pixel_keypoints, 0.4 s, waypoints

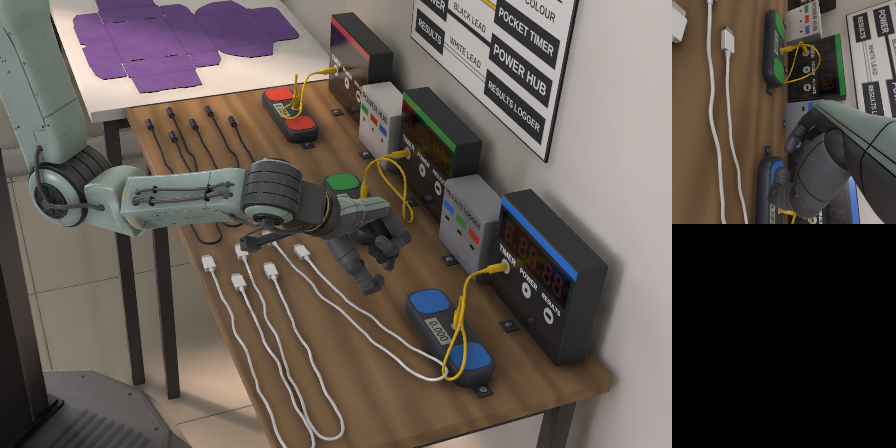R 77 79 1395, 56 78 28, 37 -54 76, 12, tips 22 34 129, 23 79 131, 8 52 90, -13 48 79. Base. Camera 1702, 4 -82 -57

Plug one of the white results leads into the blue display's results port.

R483449519488563534503546533t500500500i500500500m500500500r500500500 B500500500
